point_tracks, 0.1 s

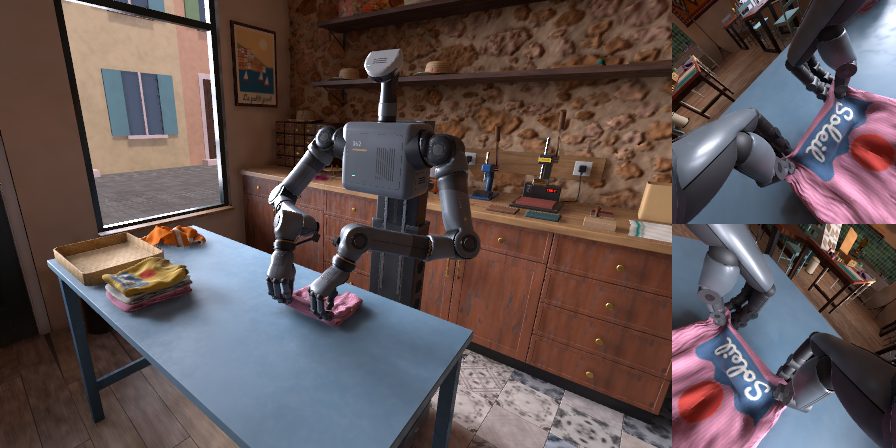R -142 216 1013, 7 92 39, -25 39 -88, 2, tips 17 33 124, 24 52 125, 6 52 126, -13 48 122. L -32 238 947, 5 91 41, 83 -27 49, 3, tips 16 -35 124, 24 -55 125, 6 -54 125, -13 -49 121. Base. Camera 562, 2 -95 -30
0: (281.3, 260.6, 0.966)
1: (288.0, 294.2, 1.023)
2: (285.2, 298.6, 1.003)
3: (0.017, 0.033, 0.124)
4: (0.024, 0.052, 0.125)
5: (0.006, 0.052, 0.126)
6: (-0.013, 0.048, 0.122)
10: (320.3, 272.4, 0.899)
11: (326.9, 308.1, 0.953)
12: (319.7, 311.4, 0.942)
13: (0.016, -0.035, 0.124)
14: (0.024, -0.055, 0.125)
15: (0.006, -0.054, 0.125)
16: (-0.013, -0.049, 0.121)
base: (0.000, 0.000, 0.000)

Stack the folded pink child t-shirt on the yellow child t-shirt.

0: (280.8, 250.1, 0.958)
1: (287.9, 284.0, 1.016)
2: (285.4, 288.0, 0.999)
3: (0.022, 0.069, 0.107)
4: (0.022, 0.027, 0.113)
5: (0.006, 0.038, 0.119)
6: (-0.012, 0.047, 0.121)
10: (320.7, 261.5, 0.890)
11: (327.6, 298.0, 0.945)
12: (321.4, 300.9, 0.935)
13: (0.021, -0.070, 0.106)
14: (0.022, -0.033, 0.115)
15: (0.006, -0.042, 0.119)
16: (-0.012, -0.048, 0.121)
